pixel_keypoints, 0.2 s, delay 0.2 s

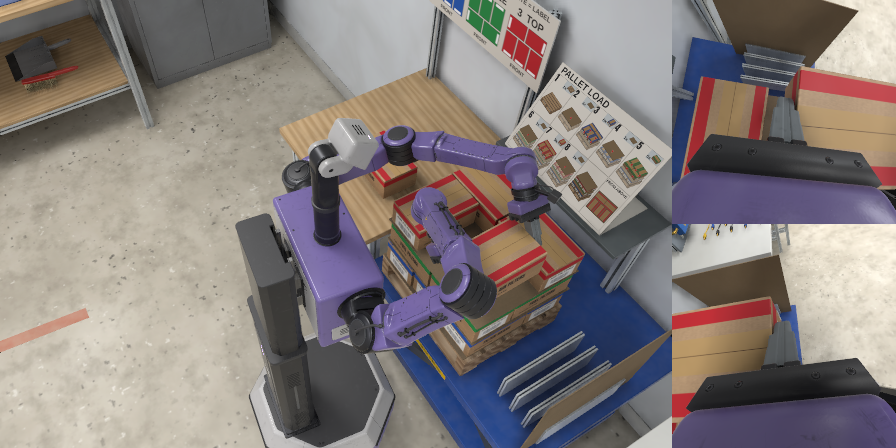R 323 141 1543, 46 88 10, -84 46 -29, 0. L 519 45 1613, 27 92 29, -88 36 -31, 0. Base. Camera 1705, -2 -60 -80

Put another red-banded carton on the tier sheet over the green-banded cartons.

R606535522629593522623599522 L684480518687545517695540518 B500500500
